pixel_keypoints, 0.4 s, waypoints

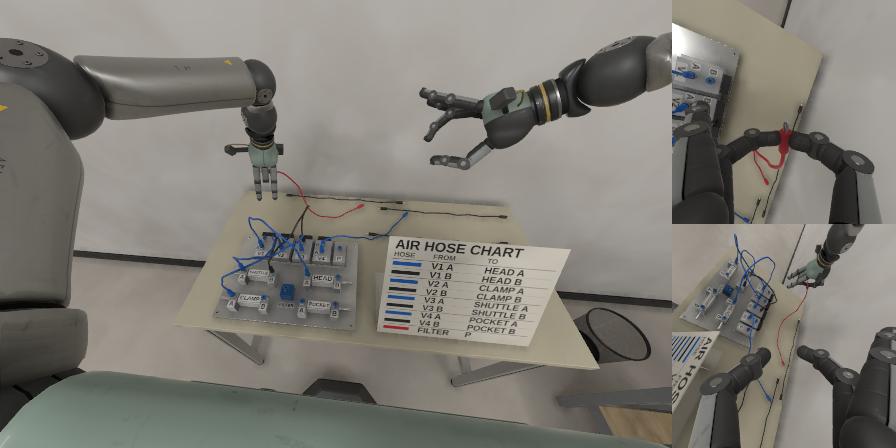R 199 -153 446, -74 19 65, -22 -98 4, 30, tips 0 -24 145, 23 101 131, 0 23 147, -23 99 133. L -224 -164 717, -22 35 91, -15 -94 32, 5, tips 0 13 128, 23 -87 141, 0 -10 129, -23 -87 142. Base. Head 6 49. Camera 1553, 0 -65 -76

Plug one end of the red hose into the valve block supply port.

R651319560588389524582356556t500499500i500502498m500501499r500504496 L464368365461385393462393406t500486491i500500500m500522485r500498498 B500500500 E500499
